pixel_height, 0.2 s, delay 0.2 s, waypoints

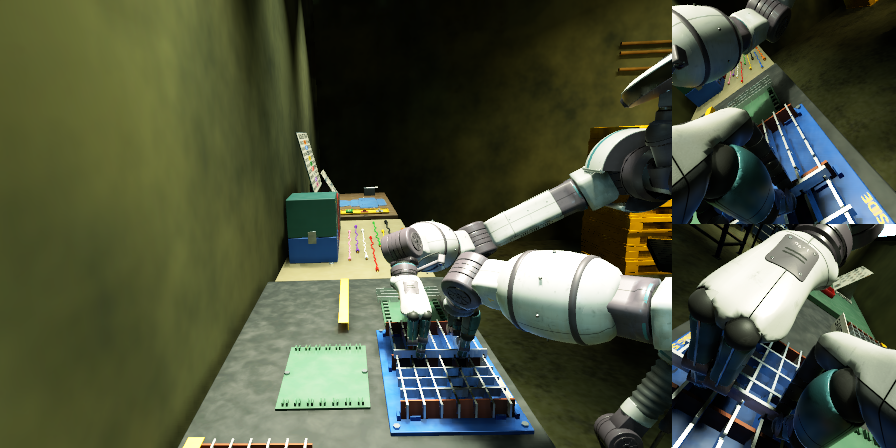R 170 494 922, 0 100 -7, -5 -7 -100, 0, tips 21 49 152, 25 66 154, 9 55 79. L 269 493 918, 0 100 8, -5 8 -100, 0, tips 22 -50 153, 25 -67 155, 9 -56 79. Base. Camera 558, -1 20 98, 100 4 0

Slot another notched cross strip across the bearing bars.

R417352053500498500501t505533484i507467482m500500500 L460351054499499500501t505464482i507535481m500500500 B500501500
